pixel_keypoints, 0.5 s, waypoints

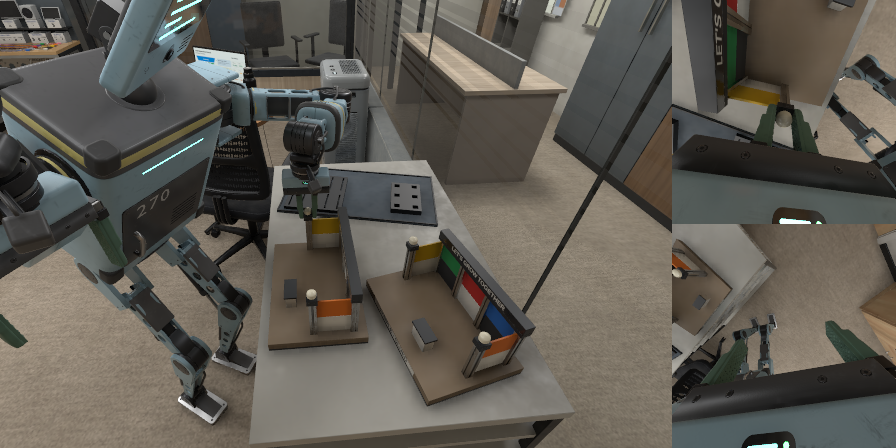R -297 75 386, 0 77 64, -42 58 -70, 110. L -73 -30 899, 0 77 64, -100 6 -7, 22. Base. Camera 699, 1 -77 -63

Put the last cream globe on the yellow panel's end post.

R171469503284543501171668500 L469424503460484502482483503 B500501500
